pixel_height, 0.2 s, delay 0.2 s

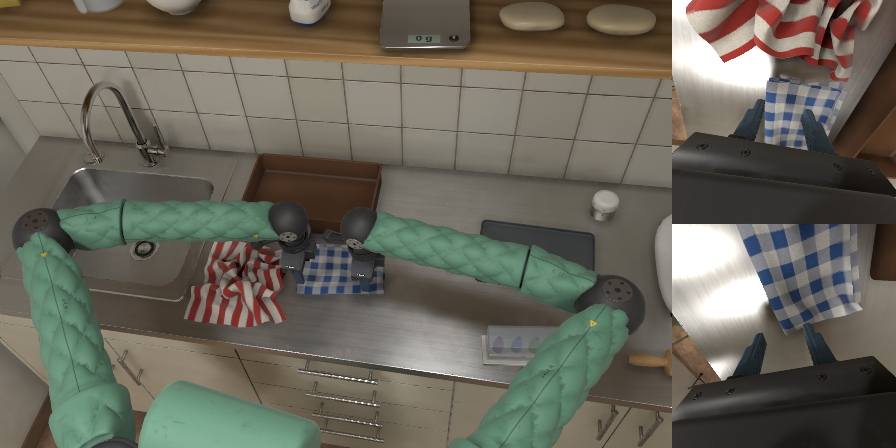R -47 1268 825, 1 100 8, 19 -8 98, 53. L -203 1269 856, 1 100 7, 19 -8 98, 52. Base. Camera 1351, -8 79 61, 100 10 0

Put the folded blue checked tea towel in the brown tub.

R367277082501500500500 L301269081501500500500 B500500500
